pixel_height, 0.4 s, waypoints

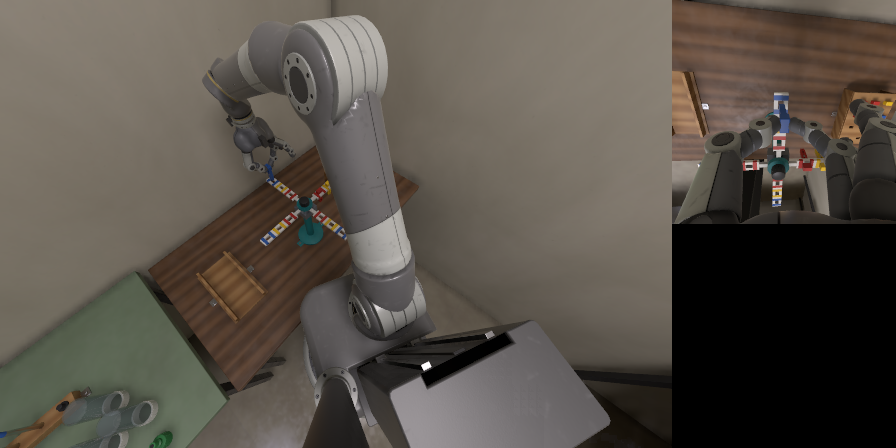R -241 567 569, 6 100 6, 65 -8 76, 7, tips 0 -16 175, 30 94 176, 0 15 176, -30 94 176. Base. Camera 869, 0 86 50, 100 0 0

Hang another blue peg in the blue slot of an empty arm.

R267168284500500500493t500520490i500500500m500470485r500500500 B500500500
